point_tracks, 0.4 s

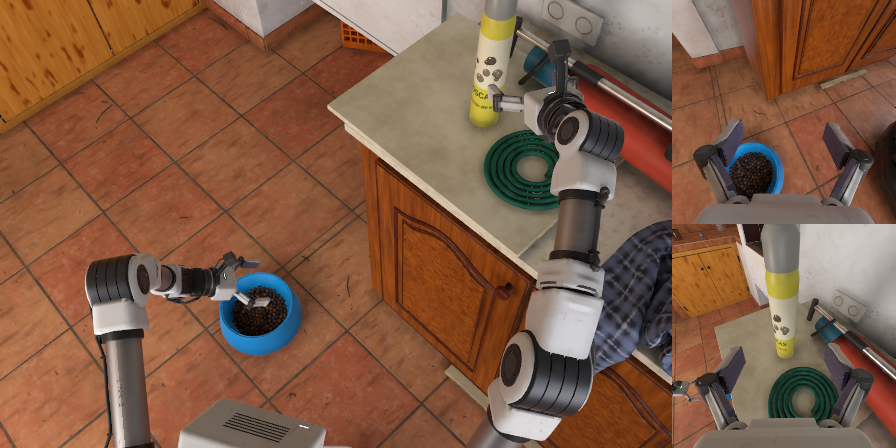R 301 -226 1068, -17 -52 84, 97 -23 5, 96. L -177 142 1618, 85 5 53, 29 79 -53, 96. Camera 1807, -8 -54 -84
0: (555.3, 110.8, 0.967)
1: (487.7, 90.6, 1.065)
2: (556.5, 74.8, 1.071)
10: (215.9, 281.4, 1.554)
11: (267.9, 301.9, 1.587)
12: (256.9, 261.8, 1.648)

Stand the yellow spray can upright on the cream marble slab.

done
